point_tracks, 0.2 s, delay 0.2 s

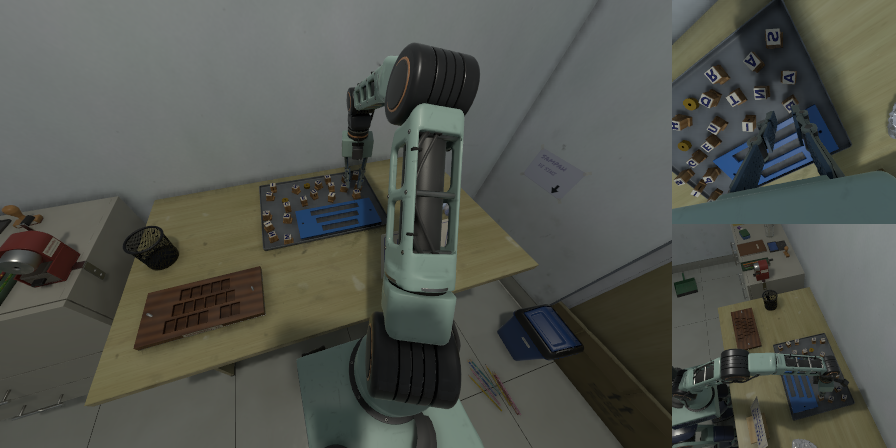R 66 -154 822, 0 64 77, 100 2 -1, 28. Base. Camera 603, 0 -65 -76
0: (355.4, 152.0, 0.730)
1: (346.5, 180.8, 0.823)
2: (359.4, 181.0, 0.822)
base: (0.000, 0.000, 0.000)

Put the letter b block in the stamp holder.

0: (359.8, 154.1, 0.742)
1: (351.3, 184.1, 0.827)
2: (363.1, 181.4, 0.837)
